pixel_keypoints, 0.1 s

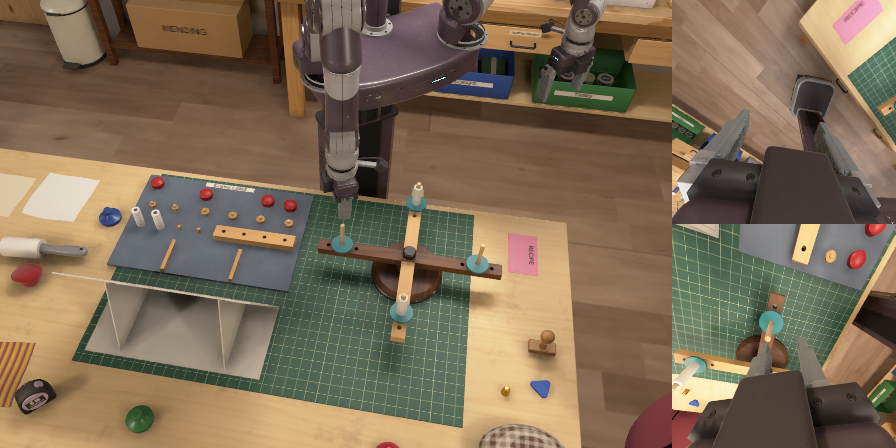R 14 -41 1449, 1 61 79, -27 -76 59, 38. L 558 -336 1539, 0 62 78, -91 33 -26, 94. Base. Camera 1311, -1 -62 -78

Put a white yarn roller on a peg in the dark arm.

R476432493482495495473472492 L735236500702306500739288500 B500500500
